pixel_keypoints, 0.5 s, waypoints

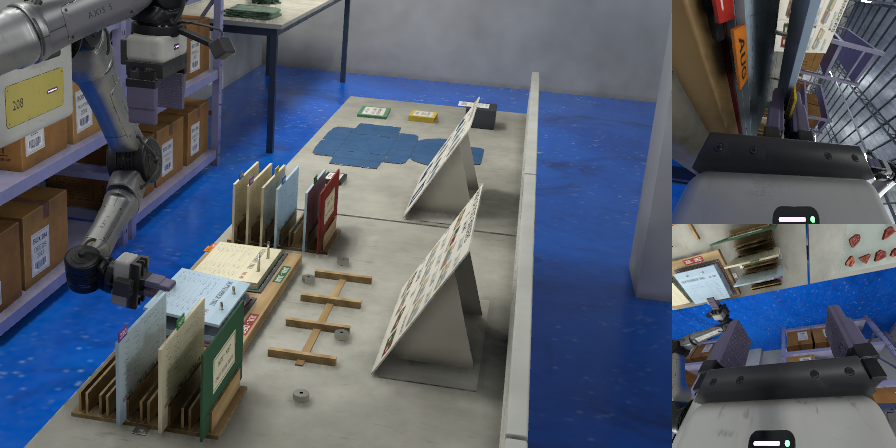R -249 -163 1393, -6 94 33, -20 31 -93, 94. L -331 127 1958, 97 21 -13, 16 -93 -34, 6. Base. Camera 862, 6 -94 -33

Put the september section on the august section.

R322195500 L274581501332594502330608501 B500500500
